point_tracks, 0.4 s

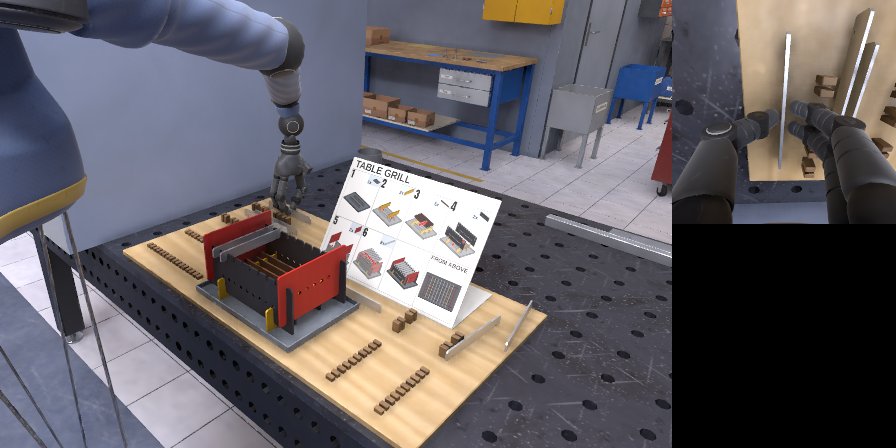R -149 -56 1665, -6 92 39, -68 25 -69, 11, tips 0 -18 177, 15 16 178, -15 16 178. Base. Camera 725, 2 -90 -44
0: (288.9, 169.2, 1.617)
1: (291.6, 204.2, 1.675)
2: (284.3, 206.5, 1.654)
3: (0.000, -0.018, 0.177)
4: (0.015, 0.016, 0.178)
5: (-0.015, 0.016, 0.178)
base: (0.000, 0.000, 0.000)

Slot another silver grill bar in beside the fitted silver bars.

0: (289.0, 169.7, 1.618)
1: (290.5, 205.0, 1.673)
2: (285.6, 206.6, 1.659)
3: (0.000, -0.013, 0.177)
4: (0.015, 0.011, 0.178)
5: (-0.015, 0.011, 0.178)
